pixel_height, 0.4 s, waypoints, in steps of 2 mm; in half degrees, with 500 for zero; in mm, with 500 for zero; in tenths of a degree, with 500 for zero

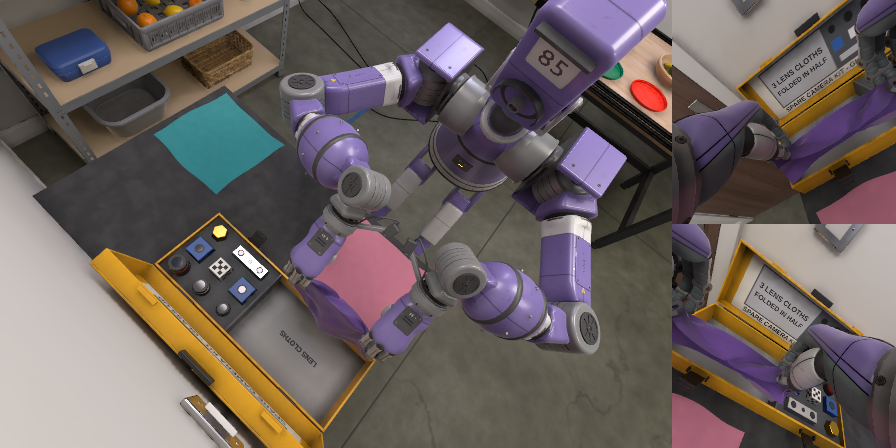R 91 675 197, -4 100 -4, -65 -6 -76, 0, tips 16 47 123, 20 62 125, 5 59 125, -13 56 122. L 220 675 86, -4 100 -5, 66 6 75, 0, tips 15 -49 124, 22 -64 125, 3 -62 126, -12 -56 122. Base. Camera 1663, 19 89 41, 98 -21 0

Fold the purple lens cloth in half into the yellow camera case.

R301283476499500501500t503527484i500484494m500490496r500500500 L362341476499500501500t504470484i499516494m501514494r500500500 B500500500
